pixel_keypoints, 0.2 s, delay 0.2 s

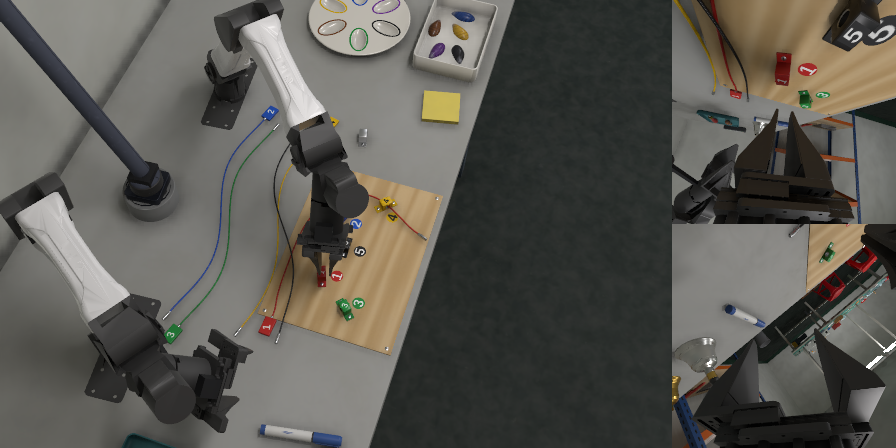R -151 234 1273, 77 21 60, 28 -96 -2, 75. L -19 79 1445, -7 94 33, 99 10 -7, 16. Camera 1340, -1 -52 -86

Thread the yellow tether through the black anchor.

R334710500 L456498492453597488431586493
